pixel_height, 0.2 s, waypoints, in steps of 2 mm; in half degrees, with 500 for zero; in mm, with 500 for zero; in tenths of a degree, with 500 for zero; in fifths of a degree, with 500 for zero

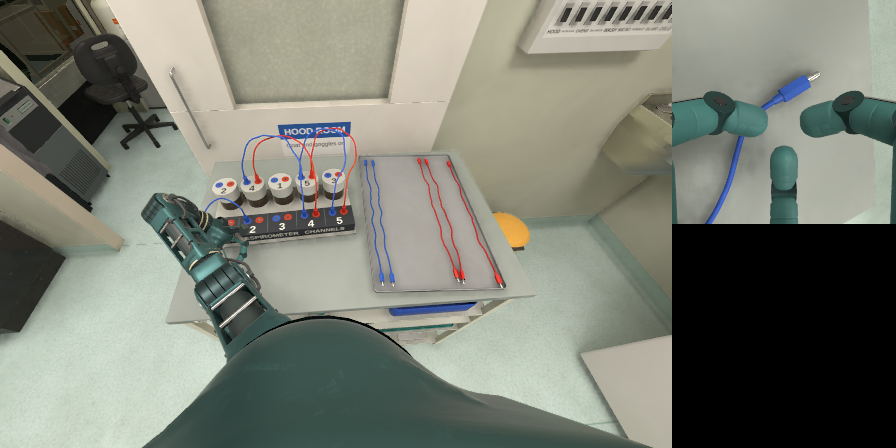R -296 662 316, 24 88 -41, -58 -20 -79, 24, tips 0 -21 137, 18 10 136, -18 10 136. Base. Head -8 54. Camera 1570, 0 81 58, 100 0 0

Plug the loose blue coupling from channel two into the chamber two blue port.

R237274442506504507501t500500500i500500500m500500500 B500500500
